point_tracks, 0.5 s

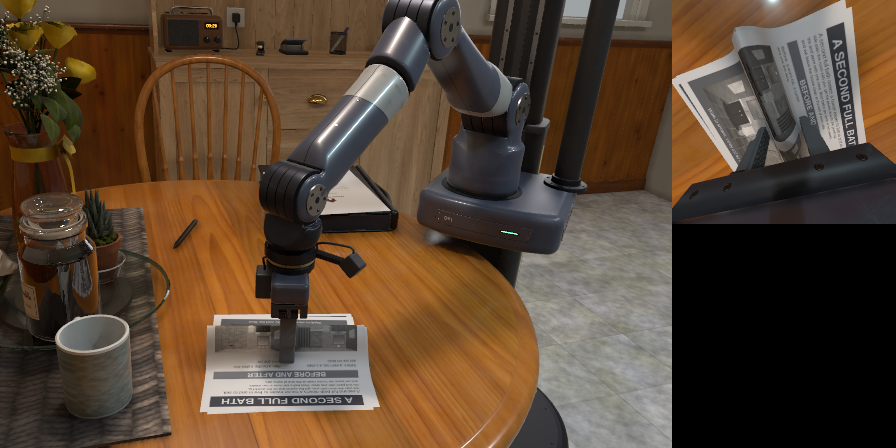R -68 165 864, -7 92 39, 7 39 -92, 46. Camera 517, 6 -92 -39
0: (289.6, 264.7, 0.818)
1: (286.3, 328.7, 0.894)
2: (285.9, 355.5, 0.834)

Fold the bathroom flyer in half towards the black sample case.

0: (289.9, 252.4, 0.811)
1: (286.5, 318.0, 0.887)
2: (286.2, 344.2, 0.827)
